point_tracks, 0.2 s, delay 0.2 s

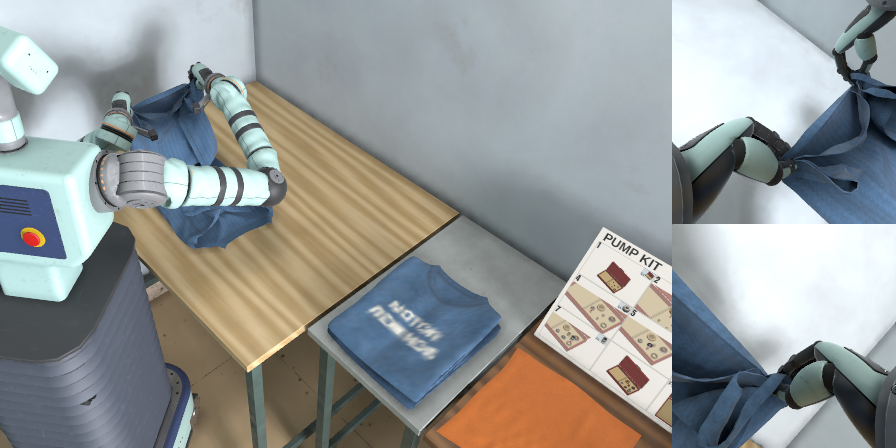R -388 -389 1675, -41 13 90, -38 -92 -4, 0, tips 14 36 102, 18 48 105, 3 47 104. L -537 -291 1564, -20 6 98, 14 99 -3, 0, tips 14 -34 103, 18 -46 105, 4 -46 104. Base. Camera 1174, 5 -72 -69
0: (203.2, 66.4, 1.566)
1: (195.5, 85.4, 1.675)
2: (192.7, 78.6, 1.674)
3: (0.014, 0.036, 0.102)
4: (0.018, 0.048, 0.105)
5: (0.003, 0.047, 0.104)
10: (119.6, 97.5, 1.446)
11: (127.0, 113.6, 1.563)
12: (125.9, 106.0, 1.564)
13: (0.014, -0.034, 0.103)
14: (0.018, -0.046, 0.105)
15: (0.004, -0.046, 0.104)
base: (0.000, 0.000, 0.000)

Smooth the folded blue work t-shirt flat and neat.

0: (206.2, 66.9, 1.558)
1: (197.7, 85.1, 1.667)
2: (194.9, 78.3, 1.666)
3: (0.015, 0.049, 0.097)
4: (0.017, 0.036, 0.100)
5: (0.003, 0.043, 0.102)
10: (122.0, 98.0, 1.438)
11: (129.0, 113.4, 1.555)
12: (128.0, 105.7, 1.556)
13: (0.015, -0.050, 0.096)
14: (0.017, -0.034, 0.100)
15: (0.004, -0.042, 0.102)
